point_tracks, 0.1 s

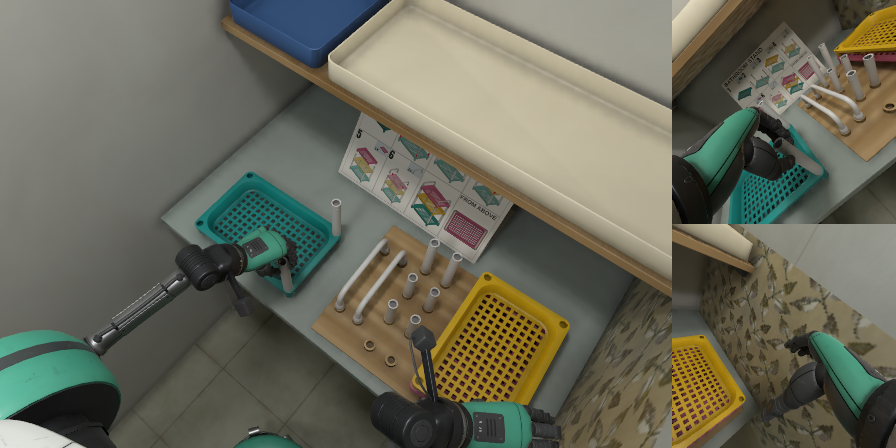R 243 284 726, 34 39 86, 94 -7 -34, 96, tips 15 -12 123, 21 106 124, 4 106 125, -13 107 122, -28 104 102. L -107 84 1034, 19 35 92, -75 65 -9, 12, tips 14 -29 124, 25 -57 125, 6 -56 125, -10 -43 56, -22 -42 51. Camera 1094, 0 -50 -87
0: (499.0, 415.7, 0.623)
1: (463.1, 418.5, 0.746)
2: (548.2, 423.6, 0.706)
3: (0.015, -0.012, 0.123)
4: (0.021, 0.106, 0.124)
5: (0.004, 0.106, 0.125)
6: (-0.013, 0.107, 0.122)
7: (-0.028, 0.104, 0.102)
10: (263.9, 245.9, 0.924)
11: (276.7, 269.5, 1.032)
12: (288.7, 259.2, 1.035)
13: (0.014, -0.029, 0.124)
14: (0.025, -0.057, 0.125)
15: (0.006, -0.056, 0.125)
16: (-0.010, -0.043, 0.056)
17: (-0.022, -0.042, 0.051)

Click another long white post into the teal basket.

0: (499.9, 415.6, 0.622)
1: (464.2, 418.3, 0.745)
2: (549.5, 423.5, 0.705)
10: (266.1, 246.4, 0.927)
11: (280.7, 267.9, 1.036)
12: (288.2, 261.5, 1.038)
13: (0.014, -0.035, 0.123)
14: (0.024, -0.053, 0.124)
15: (0.006, -0.053, 0.124)
16: (-0.011, -0.043, 0.056)
17: (-0.021, -0.042, 0.052)
